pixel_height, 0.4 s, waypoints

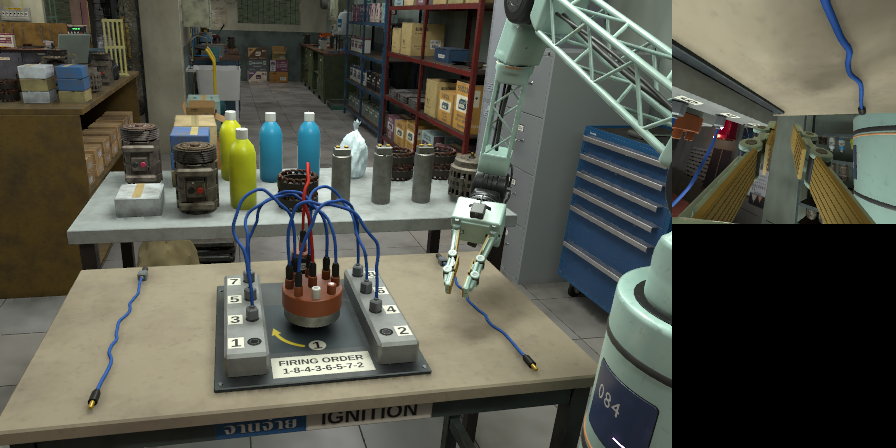R 292 550 1112, -37 44 -82, 92 1 -40, 25. Base. Camera 655, 1 35 94, 100 -3 0

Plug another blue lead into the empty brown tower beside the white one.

R514307106516442496500 B500500500
